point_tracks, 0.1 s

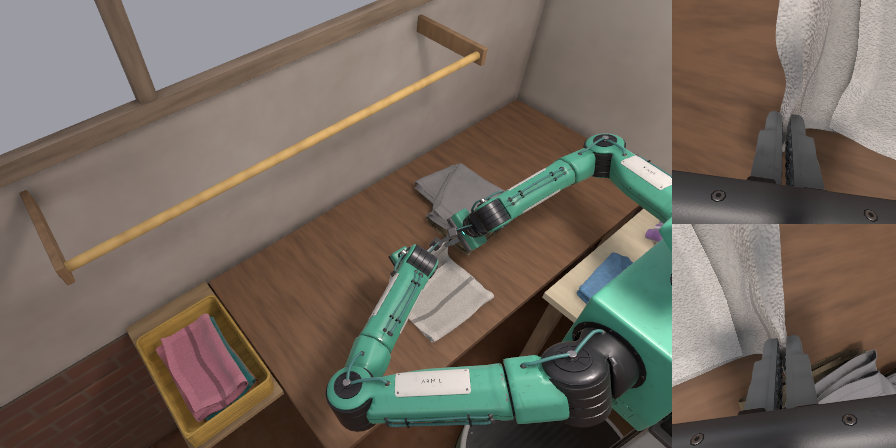R 335 52 1443, -36 36 86, -52 -84 14, 4. L 183 141 1375, -9 22 97, 53 84 -14, 4. Base. Camera 1258, -4 -65 -76
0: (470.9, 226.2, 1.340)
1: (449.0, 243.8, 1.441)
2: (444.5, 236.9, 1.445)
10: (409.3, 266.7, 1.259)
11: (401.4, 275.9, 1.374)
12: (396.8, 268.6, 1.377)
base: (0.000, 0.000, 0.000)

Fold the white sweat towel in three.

0: (480.3, 232.4, 1.323)
1: (456.2, 249.0, 1.424)
2: (451.8, 242.1, 1.427)
10: (417.4, 275.1, 1.240)
11: (408.4, 282.1, 1.356)
12: (403.8, 275.0, 1.359)
